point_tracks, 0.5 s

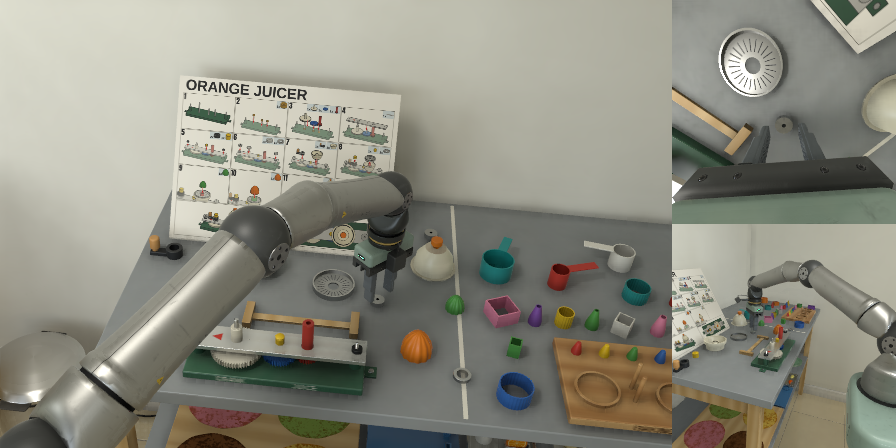R 83 126 1449, -6 81 59, 76 -34 55, 40. Base. Camera 990, 5 -81 -59
0: (384.0, 239.1, 1.378)
1: (366.6, 294.8, 1.433)
2: (389.4, 282.6, 1.465)
base: (0.000, 0.000, 0.000)

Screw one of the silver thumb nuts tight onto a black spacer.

0: (382.9, 244.7, 1.387)
1: (365.8, 299.8, 1.442)
2: (388.5, 287.5, 1.474)
